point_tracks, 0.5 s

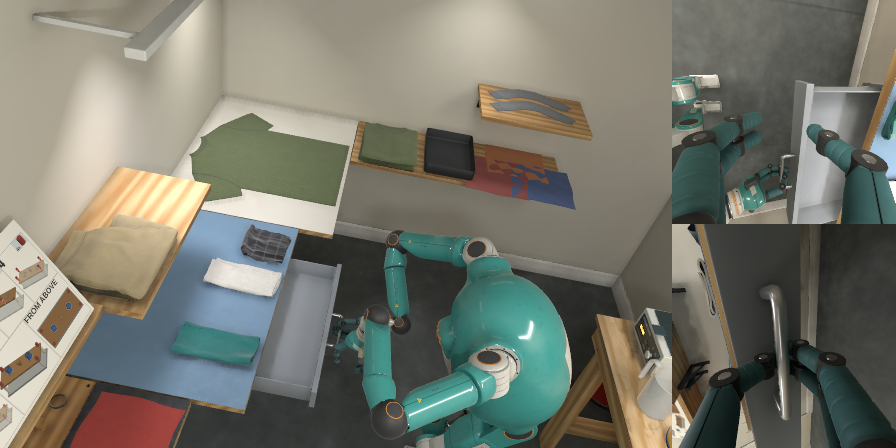R 3 381 2082, -95 14 28, 28 77 57, 0, tips 0 -6 143, 12 -2 144, -12 -1 143. L 37 422 1764, -33 70 64, -93 -35 -10, 50, tips 0 34 145, 12 -33 147, -12 -33 147. Base. Camera 2351, 13 -75 -64
0: (368.0, 326.3, 2.049)
1: (334.9, 327.4, 2.077)
2: (336.5, 331.1, 2.088)
3: (0.000, -0.006, 0.143)
4: (0.012, -0.002, 0.144)
5: (-0.012, -0.001, 0.143)
10: (361.3, 339.6, 1.687)
11: (336.5, 358.3, 1.760)
12: (357.8, 365.9, 1.767)
13: (0.000, 0.034, 0.145)
14: (0.012, -0.033, 0.147)
15: (-0.012, -0.033, 0.147)
base: (0.000, 0.000, 0.000)

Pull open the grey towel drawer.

0: (371.9, 326.6, 2.047)
1: (338.9, 328.2, 2.076)
2: (340.6, 331.9, 2.088)
3: (0.000, 0.008, 0.135)
4: (0.012, -0.012, 0.139)
5: (-0.012, -0.009, 0.139)
10: (361.4, 339.5, 1.687)
11: (336.5, 358.2, 1.760)
12: (358.0, 365.8, 1.767)
